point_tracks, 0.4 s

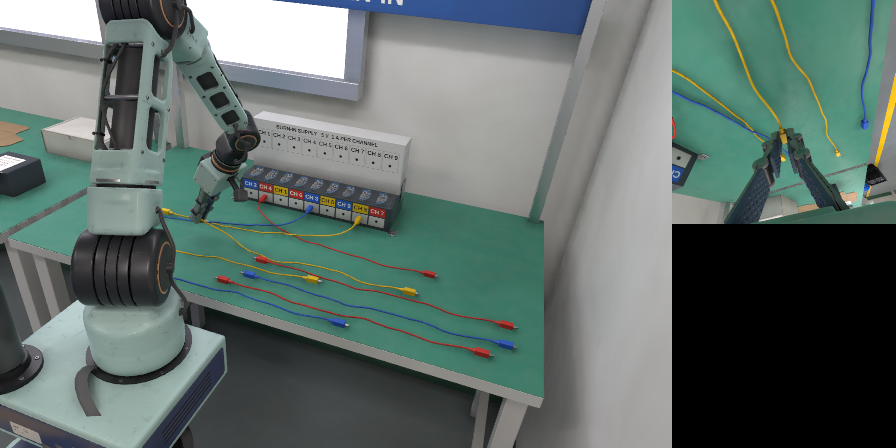R -327 -25 1203, -48 59 65, -52 41 -75, 11. Base. Camera 674, 6 -86 -50
0: (215.0, 180.5, 1.124)
1: (203.5, 210.1, 1.214)
2: (194.3, 215.2, 1.191)
base: (0.000, 0.000, 0.000)

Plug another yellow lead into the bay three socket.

0: (226.2, 171.8, 1.121)
1: (219.3, 200.9, 1.218)
2: (211.9, 203.1, 1.206)
